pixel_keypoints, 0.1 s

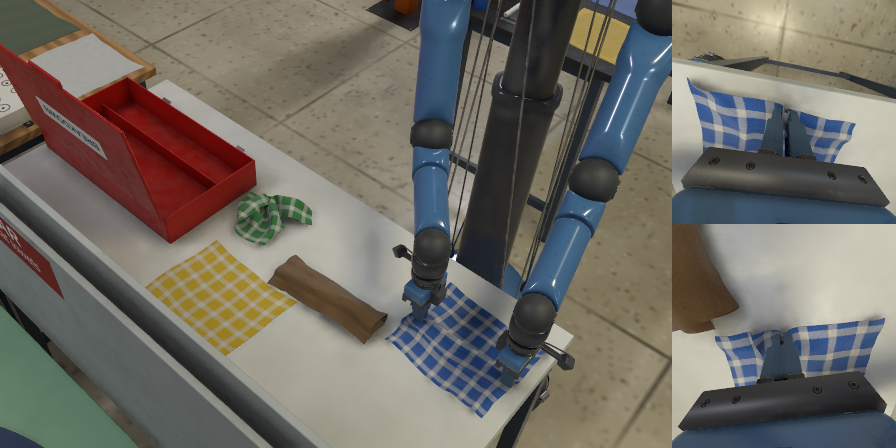R 189 200 1591, -3 69 72, 67 -53 53, 3. L 364 321 1484, -3 69 72, -67 52 -53, 10. Base. Camera 1305, 3 -69 -72

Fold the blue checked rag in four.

R591572490579629489587617492 L687668490671724491677712489 B500500500
